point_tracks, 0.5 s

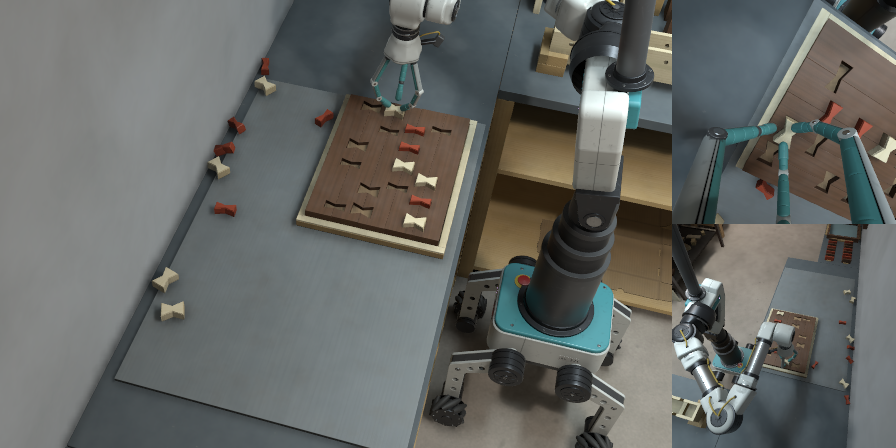R 141 -283 2017, -4 63 77, -27 74 -62, 26, tips 0 -20 199, 17 9 198, -16 8 198. Base. Camera 2259, 2 -63 -78
0: (400.5, 61.6, 1.924)
1: (397.7, 95.2, 2.031)
2: (393.2, 108.0, 2.003)
3: (0.000, -0.020, 0.199)
4: (0.017, 0.009, 0.198)
5: (-0.016, 0.008, 0.198)
base: (0.000, 0.000, 0.000)

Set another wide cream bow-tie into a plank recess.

0: (399.6, 71.8, 1.948)
1: (397.3, 104.2, 2.056)
2: (392.7, 117.5, 2.027)
3: (0.000, -0.019, 0.199)
4: (0.017, 0.010, 0.200)
5: (-0.018, 0.011, 0.201)
